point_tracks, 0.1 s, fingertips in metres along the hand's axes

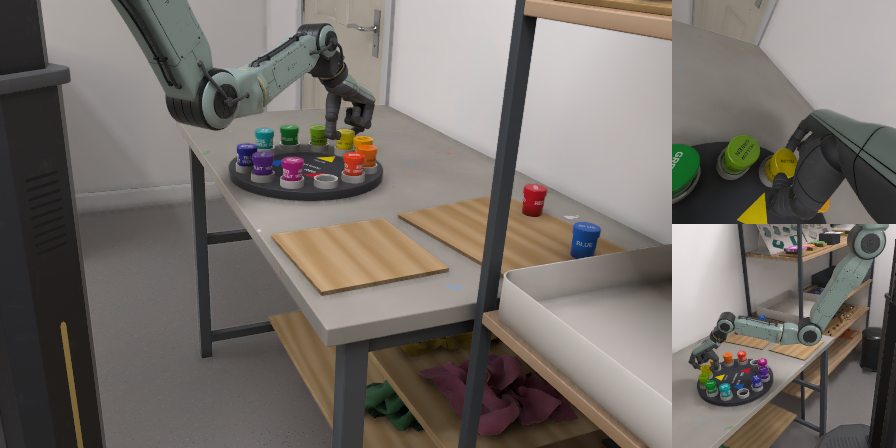R 24 -196 1552, -3 92 39, 70 -25 67, 21, tips 22 28 129, 23 84 130, 8 54 76, -13 52 68. Base. Camera 1273, 3 -92 -39
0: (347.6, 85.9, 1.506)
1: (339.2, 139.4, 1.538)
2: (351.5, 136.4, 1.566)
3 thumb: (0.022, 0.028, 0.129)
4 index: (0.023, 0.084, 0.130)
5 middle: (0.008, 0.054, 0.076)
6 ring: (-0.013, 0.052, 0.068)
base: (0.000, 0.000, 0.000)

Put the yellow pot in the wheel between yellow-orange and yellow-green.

0: (347.4, 85.7, 1.505)
1: (341.4, 138.7, 1.543)
2: (349.3, 136.8, 1.561)
3 thumb: (0.023, 0.035, 0.127)
4 index: (0.024, 0.077, 0.128)
